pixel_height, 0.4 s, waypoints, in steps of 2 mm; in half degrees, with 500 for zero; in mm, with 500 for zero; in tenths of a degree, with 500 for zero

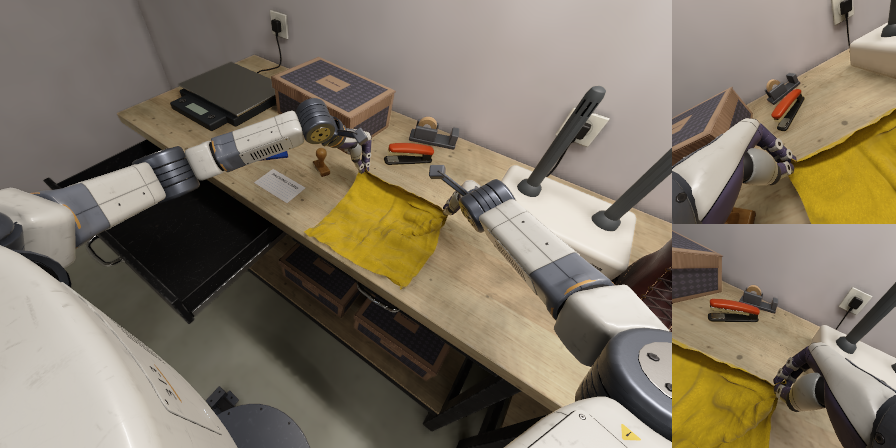R 288 543 498, -16 95 27, 60 -12 79, 0, tips 17 44 123, 23 54 126, 6 53 124, -10 43 56, -22 42 51. L 90 542 650, 25 97 -5, -60 12 -79, 0, tips 14 -40 125, 24 -48 125, 6 -49 126, -11 -43 56, -22 -42 51. Base. Camera 1510, 2 77 64, 100 -3 0

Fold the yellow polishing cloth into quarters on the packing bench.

R452203487500500498500t500508497i499495498m500496497r500500500l500500500 L367160487503499500500t502485494i497507497m499506497r500500500l501501501 B500500500
